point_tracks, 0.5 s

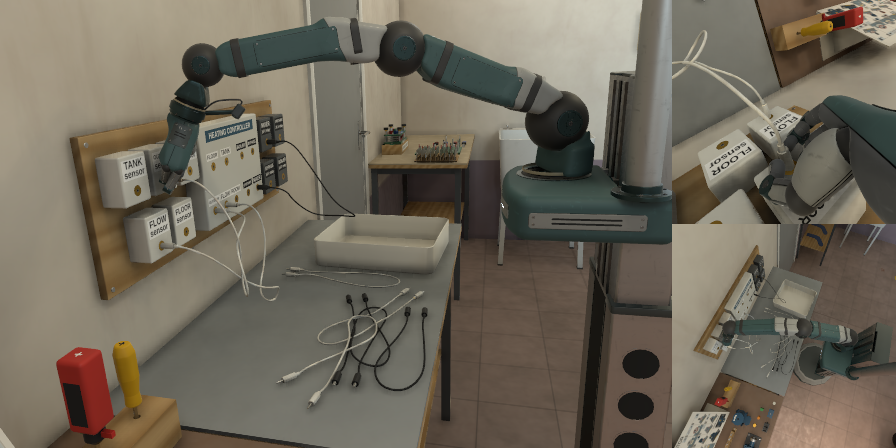R -320 -82 1051, -37 54 76, -18 76 -63, 7, tips 21 31 105, 18 63 109, 6 44 64. Base. Camera 566, -5 -96 -28
0: (181.2, 141.1, 0.960)
1: (174.7, 176.5, 1.060)
2: (169.5, 186.3, 1.042)
3: (0.021, 0.031, 0.105)
4: (0.018, 0.063, 0.109)
5: (0.006, 0.044, 0.064)
base: (0.000, 0.000, 0.000)

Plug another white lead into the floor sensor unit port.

0: (186.2, 131.5, 0.942)
1: (178.7, 167.7, 1.042)
2: (172.9, 179.4, 1.022)
3: (0.018, 0.027, 0.106)
4: (0.017, 0.066, 0.108)
5: (0.006, 0.044, 0.073)
